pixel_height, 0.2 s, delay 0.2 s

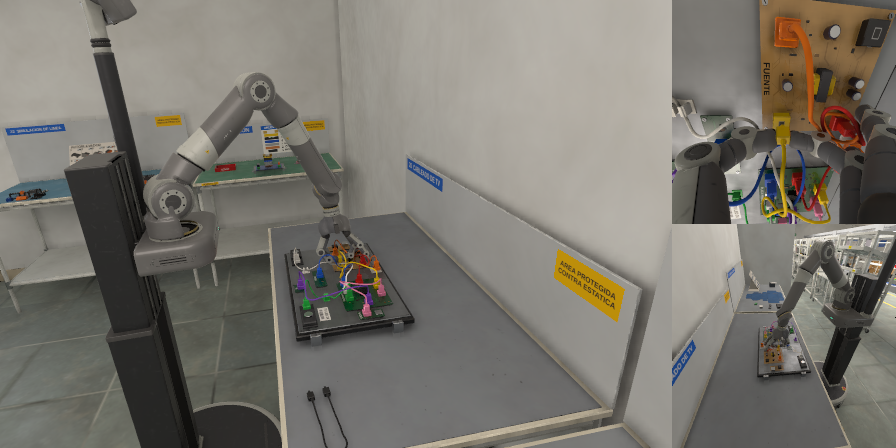R -24 665 1349, 12 99 -9, 98 -10 19, 9, tips 0 -19 157, 30 95 176, 0 14 160, -30 95 176. Base. Camera 739, -2 36 93, 100 6 0

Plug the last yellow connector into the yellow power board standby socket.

R340261067500500500491t500522486i500500500m500466475r500500500 B500500500
